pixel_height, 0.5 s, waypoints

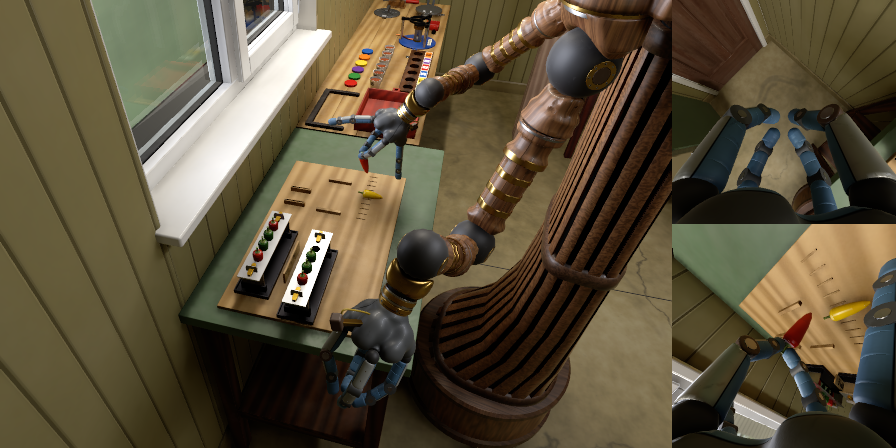R 105 830 1256, -61 78 9, -15 0 -99, 3, tips 0 -12 179, 143 0 161, 0 11 179, -142 0 160. L 35 769 411, -41 82 -41, -90 -29 33, 25, tips 0 22 179, 22 0 179, 0 -22 179, -22 0 179. Camera 981, 1 67 74, 100 -2 0

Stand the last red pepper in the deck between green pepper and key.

R342173197500476501497t500501499i500500500m500498499r500500500 L345391211500500500501t500501501i500500500m500500500r500500500
